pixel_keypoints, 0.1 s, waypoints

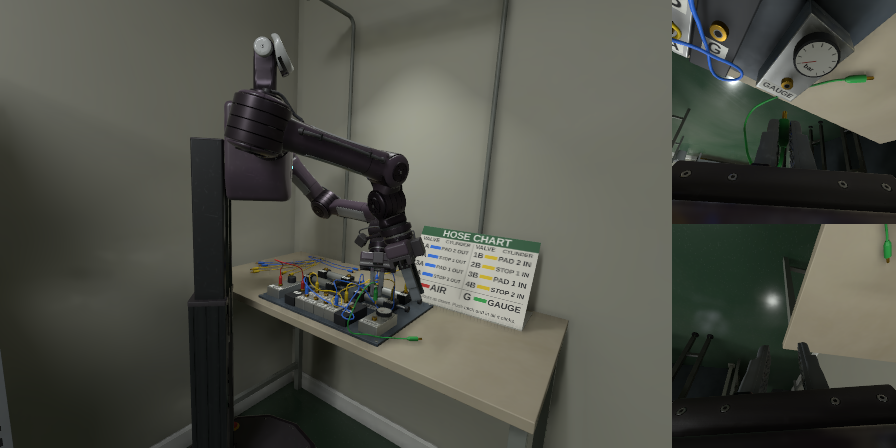R 178 149 748, 32 95 2, 37 -14 92, 30. L 119 204 1012, -13 89 -44, 99 7 -15, 11. Base. Camera 1339, 4 -99 -16

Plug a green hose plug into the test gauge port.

R563523499577605500581594500 L542552503542608504535607502 B500500500
